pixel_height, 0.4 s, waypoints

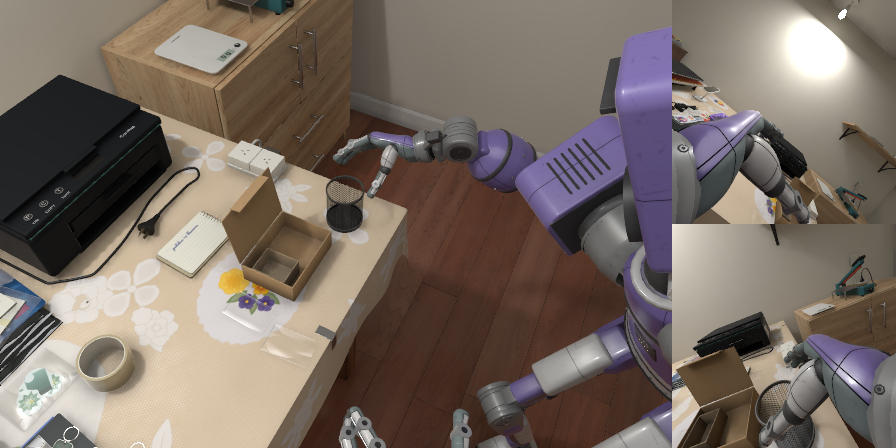R 41 807 798, -69 57 -43, -58 -8 81, 96, tips 15 -11 123, 21 104 124, 4 104 125, -12 105 121. L 77 568 203, -12 16 98, 97 21 9, 96, tips 15 12 123, 21 -106 124, 4 -106 125, -13 -107 122. Camera 937, 0 77 64, 100 0 0

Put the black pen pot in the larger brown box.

R345192085500500500500t500502501i500498500m500498500r500498500 L408420369
